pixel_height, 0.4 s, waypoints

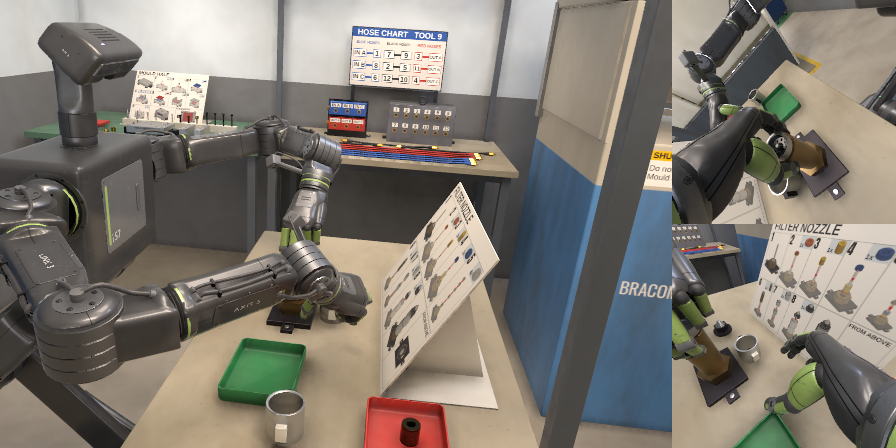R 16 478 850, -25 82 52, 90 0 43, 75, tips 15 2 124, 24 92 125, 6 91 125, -10 40 66, -21 39 60. L -55 443 992, 1 100 -1, 27 0 96, 39, tips 17 -19 124, 23 -74 125, 5 -73 125, -10 -43 56, -22 -42 51. Base. Camera 572, 2 35 94, 100 -6 0

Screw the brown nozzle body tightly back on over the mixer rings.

R328308095500501500501t500500500i500500500m500500500r500501499l500500500 L294256130501545500484t500460485i499521494m501520493r500501500l501501500 B499500500
